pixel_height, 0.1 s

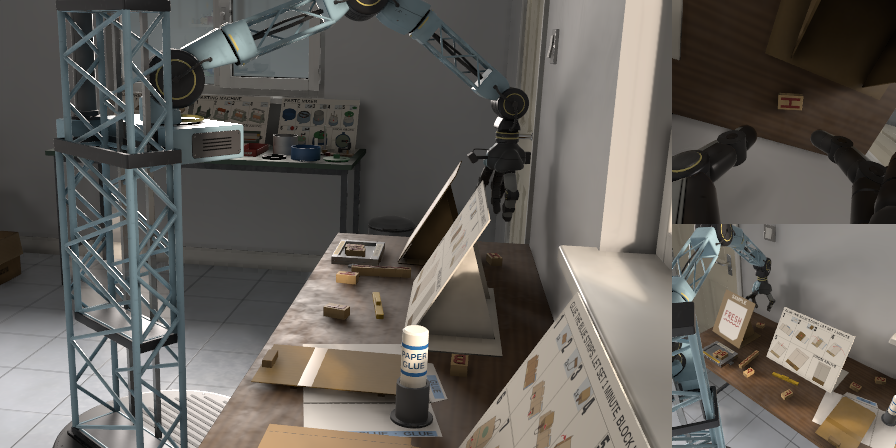R 448 427 1993, 0 100 0, -10 0 99, 62, tips 0 -44 176, 30 125 157, 0 42 178, -30 125 157. Base. Camera 581, 1 23 97, 100 -2 0

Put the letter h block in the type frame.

R497228097500500500501t500500500i500501500m500500500r500500500 B500500500
